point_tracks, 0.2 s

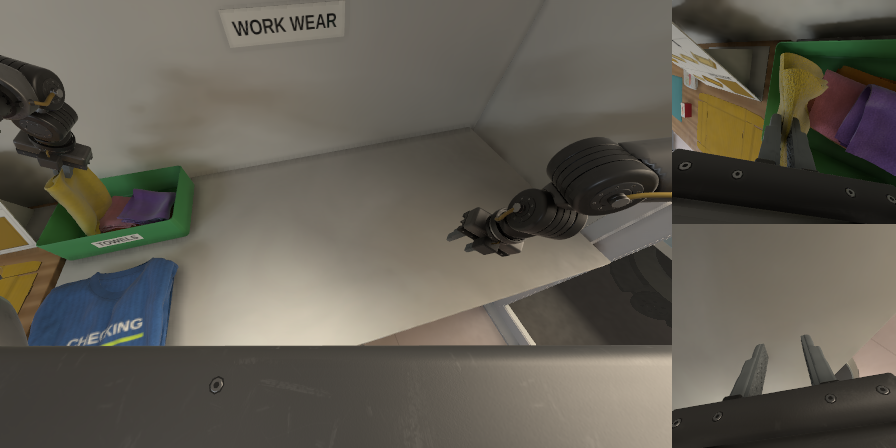R 312 45 559, -11 29 95, 85 52 -6, 41. L -747 -143 614, -64 40 66, 76 21 61, 8. Base. Head 0 56. Camera 669, 0 -56 -83
0: (498.6, 228.0, 0.445)
1: (449.2, 234.7, 0.561)
2: (470.7, 247.5, 0.557)
10: (53.8, 143.1, 0.535)
11: (70.0, 172.7, 0.622)
12: (54.3, 169.1, 0.605)
base: (0.000, 0.000, 0.000)
head: (-0.001, 0.977)

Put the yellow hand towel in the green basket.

0: (498.8, 228.0, 0.445)
1: (449.3, 234.7, 0.561)
2: (470.8, 247.5, 0.557)
10: (63.2, 143.8, 0.543)
11: (76.9, 173.1, 0.629)
12: (63.4, 169.9, 0.614)
